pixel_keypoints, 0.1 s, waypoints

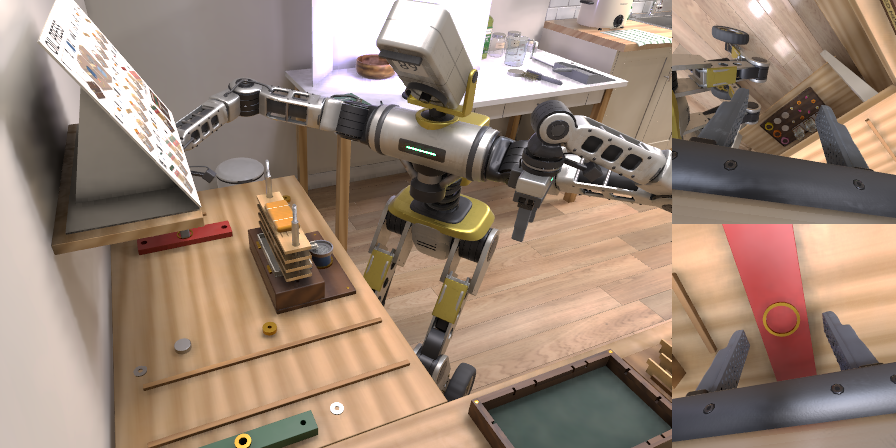R -386 0 1218, -2 83 56, 38 53 -76, 74. L 362 1 931, -2 83 56, -54 47 -70, 67. Base. Camera 1539, 2 -83 -56

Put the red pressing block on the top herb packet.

R342452518 L702417500680516500691484500 B500500500
